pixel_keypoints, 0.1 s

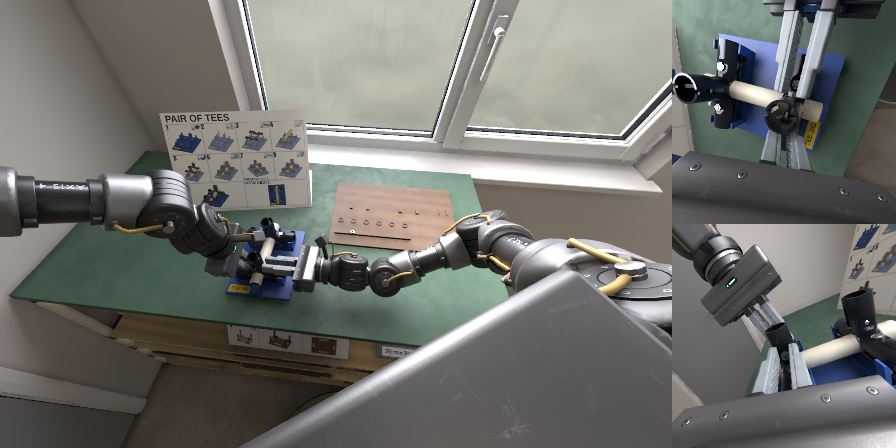R -166 100 658, -99 -8 7, 11 -65 76, 15. L -225 96 661, 11 42 90, -12 91 -41, 8. Base. Camera 655, 0 -63 -77

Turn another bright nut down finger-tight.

R480568498431571510433550487 L385531500408562503411550498 B500500500
